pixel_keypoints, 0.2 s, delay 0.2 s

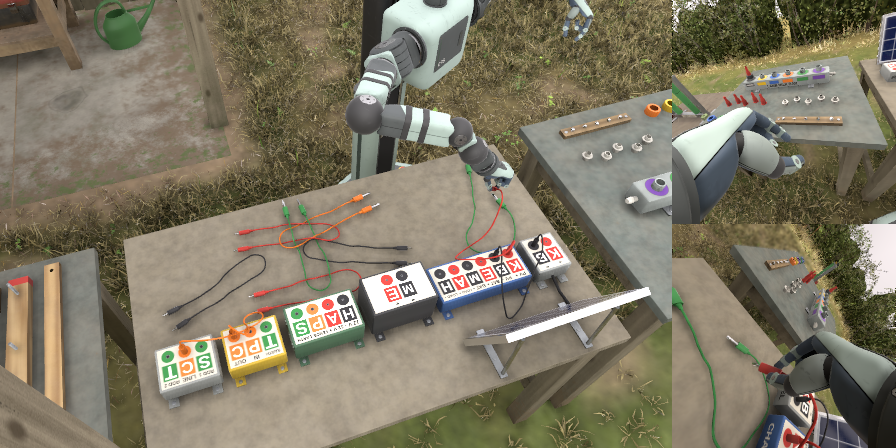R 432 -101 1415, 6 63 77, 96 -25 14, 2, tips 14 29 104, 14 49 106, 6 38 53, -8 36 47. L 749 -599 1644, -31 85 42, -82 -47 33, 14, tips 13 -20 104, 13 -58 105, 6 -37 62, -9 -34 55. Base. Camera 1238, 0 -58 -81

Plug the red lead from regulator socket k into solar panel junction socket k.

R685402502679461484685459482t501519493i503482491m500499500r500499500 L753160500729216499737220501t500500500i500500500m499500500r500500500 B500500500
